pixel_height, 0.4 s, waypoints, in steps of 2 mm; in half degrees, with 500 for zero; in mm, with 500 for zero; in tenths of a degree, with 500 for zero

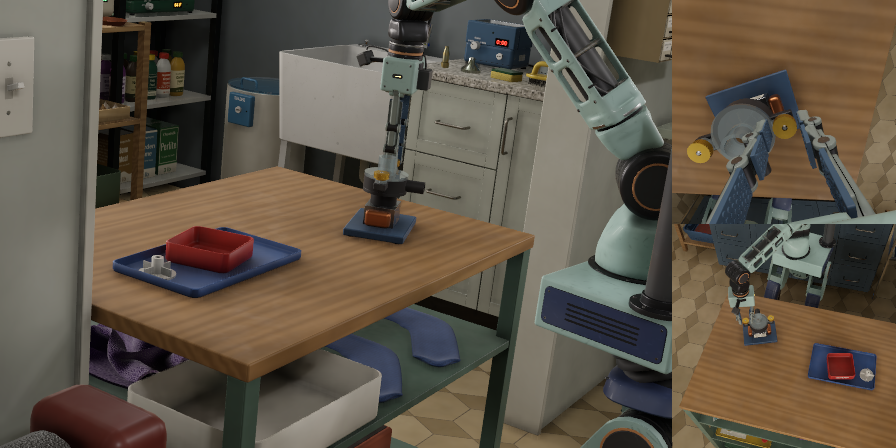R 152 456 2024, 0 100 1, 27 0 96, 34. Base. Camera 1469, 3 28 96, 100 -10 0

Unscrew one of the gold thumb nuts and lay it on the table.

R393153506500474499480 B500500500
